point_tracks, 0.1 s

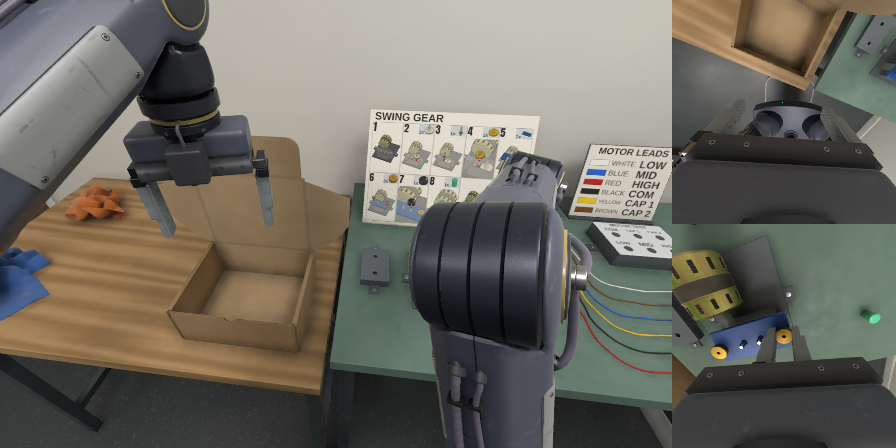R 290 102 593, 0 77 64, 95 21 -25, 20. L -147 -5 374, 0 77 64, 98 -11 14, 110. Base. Camera 535, 0 -77 -64
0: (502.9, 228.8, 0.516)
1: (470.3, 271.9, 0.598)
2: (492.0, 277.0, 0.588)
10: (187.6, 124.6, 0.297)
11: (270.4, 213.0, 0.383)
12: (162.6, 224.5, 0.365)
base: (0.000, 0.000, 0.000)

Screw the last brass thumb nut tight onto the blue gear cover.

0: (503.4, 229.1, 0.515)
1: (469.0, 275.8, 0.590)
2: (493.7, 273.7, 0.594)
10: (187.3, 124.7, 0.297)
11: (270.3, 213.0, 0.383)
12: (162.4, 224.6, 0.365)
